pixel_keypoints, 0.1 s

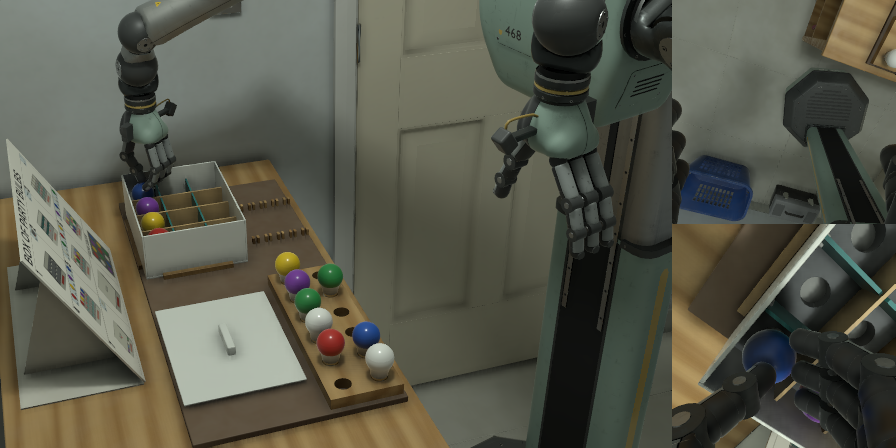R -373 -93 1928, -2 86 51, 90 24 -37, 10, tips 0 -15 145, 23 13 147, 0 13 146, -23 13 147. L 245 -15 1141, 0 86 51, -55 -42 72, 126, tips 0 76 145, 23 -74 147, 0 -74 147, -23 -74 147. Base. Camera 1014, 0 -86 -51

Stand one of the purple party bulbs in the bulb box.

R306341498304421499319427498t500499500i500500500m500500500r500500500 L719340500 B500500500
